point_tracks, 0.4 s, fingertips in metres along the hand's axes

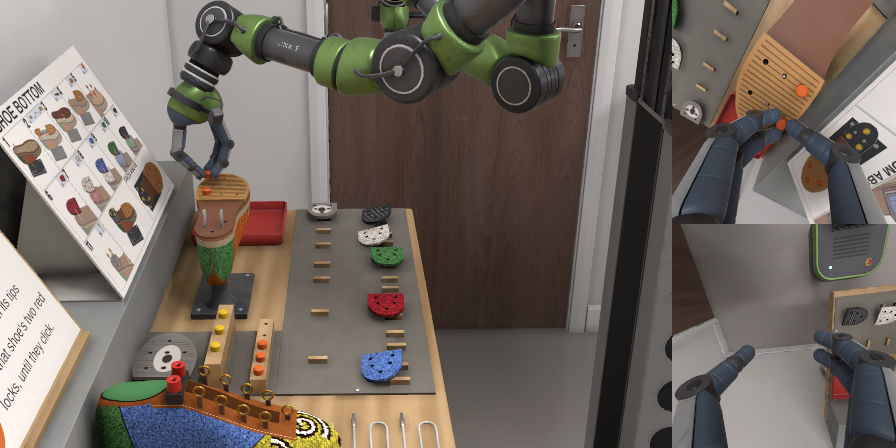R 118 -318 1829, 1 91 41, -3 41 -91, 65, tips 0 -41 146, 12 40 146, -12 40 146. L -220 -93 1489, 8 88 47, -86 29 -41, 4, tips 0 11 145, 12 -12 146, -12 -9 146. Base. Camera 710, -1 -91 -41
0: (393.2, 10.3, 1.780)
1: (391.7, 63.8, 1.868)
2: (393.0, 74.4, 1.791)
3 thumb: (0.000, -0.041, 0.146)
4 index: (0.012, 0.040, 0.146)
5 middle: (-0.012, 0.040, 0.146)
10: (193.2, 100.1, 1.433)
11: (197.5, 169.6, 1.484)
12: (210.7, 165.8, 1.493)
13 thumb: (0.000, 0.011, 0.145)
14 index: (0.012, -0.012, 0.146)
15 middle: (-0.012, -0.009, 0.146)
base: (0.000, 0.000, 0.000)

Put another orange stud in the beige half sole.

0: (393.2, 10.3, 1.780)
1: (391.7, 63.9, 1.868)
2: (393.0, 74.3, 1.791)
5 middle: (-0.012, 0.041, 0.146)
10: (196.3, 106.9, 1.442)
11: (199.2, 176.5, 1.489)
12: (210.3, 173.8, 1.497)
13 thumb: (0.000, 0.008, 0.144)
14 index: (0.012, -0.010, 0.145)
15 middle: (-0.012, -0.007, 0.146)
